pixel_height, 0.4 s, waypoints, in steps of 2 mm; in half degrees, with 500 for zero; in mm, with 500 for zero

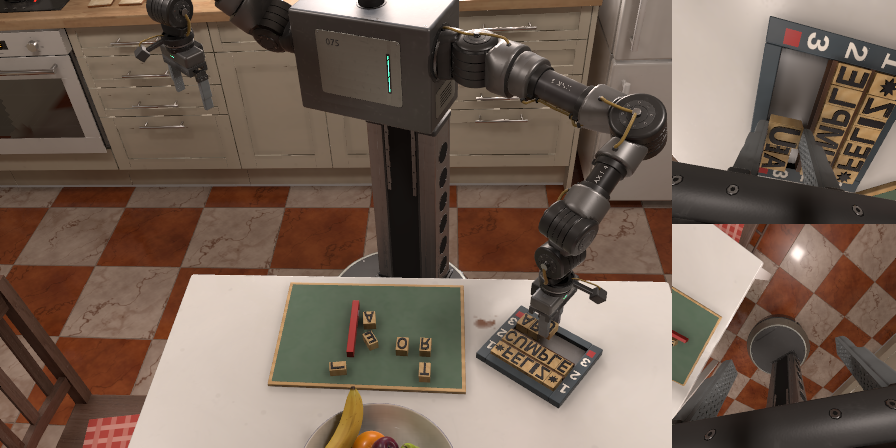R -407 807 1384, 0 100 0, -66 0 75, 110. L 335 1194 968, 0 100 0, -69 0 -72, 35. Camera 1999, -7 66 74, 99 10 0

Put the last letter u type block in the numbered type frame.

R193093596 L547329392500500500494
